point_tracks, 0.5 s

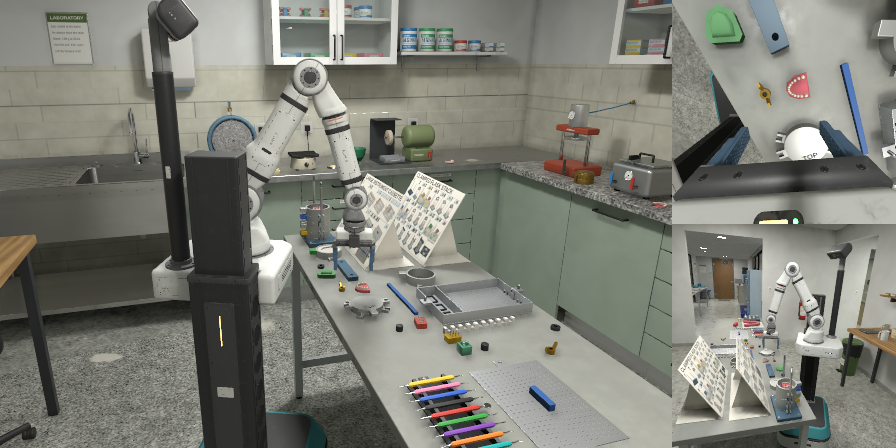R 54 132 1611, -2 95 30, 100 2 -2, 100. Base. Camera 713, 0 -95 -30
0: (353.4, 228.7, 1.575)
1: (333.2, 264.5, 1.613)
2: (371.5, 265.6, 1.610)
base: (0.000, 0.000, 0.000)

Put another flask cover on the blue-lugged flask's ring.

0: (369.8, 252.6, 1.477)
1: (349.4, 292.9, 1.499)
2: (388.3, 288.6, 1.527)
